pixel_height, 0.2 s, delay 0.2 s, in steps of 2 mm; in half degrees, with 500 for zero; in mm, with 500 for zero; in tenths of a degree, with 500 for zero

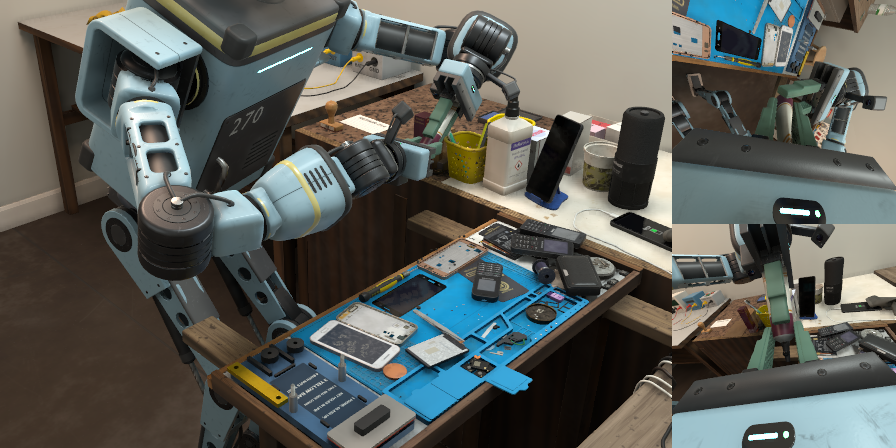R 154 528 1267, 57 16 81, 81 1 -58, 27. L 168 515 1282, -48 63 -61, -37 -78 -51, 21. Base. Camera 1535, 0 47 88, 100 0 0

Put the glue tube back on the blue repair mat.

R425145504500500500497 L432135510500501500520
